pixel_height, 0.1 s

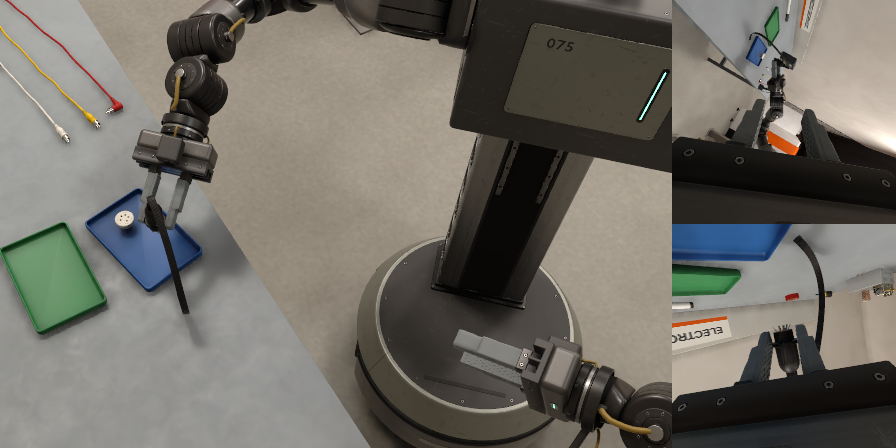R -208 971 666, -22 38 -90, 97 1 -24, 29. L 194 817 392, -84 26 48, -33 -94 -7, 45. Camera 1095, 4 82 56, 100 -5 0

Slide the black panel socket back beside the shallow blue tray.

R159228078500501500471 L469350279
